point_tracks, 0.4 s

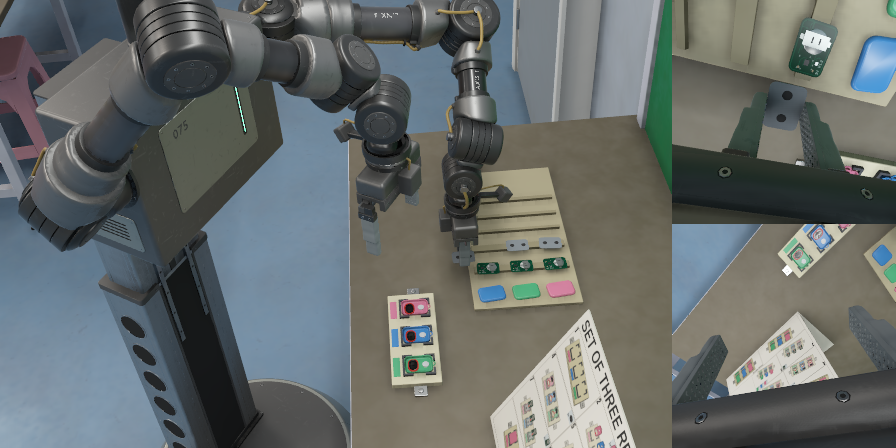R 87 -4 1358, 11 73 68, 52 -62 59, 110. L 256 59 1808, 11 73 68, 2 68 -73, 31. Camera 1349, -11 -73 -68
0: (386.8, 158.7, 1.277)
1: (371.1, 247.9, 1.320)
2: (412.4, 194.3, 1.396)
10: (461.5, 208.0, 1.727)
11: (463.9, 261.2, 1.789)
12: (460.8, 243.3, 1.827)

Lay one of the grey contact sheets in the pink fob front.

0: (386.8, 158.9, 1.276)
1: (371.1, 248.1, 1.319)
2: (412.4, 194.4, 1.396)
10: (427.1, 236.3, 1.681)
11: (430.6, 289.4, 1.744)
12: (428.6, 271.1, 1.780)
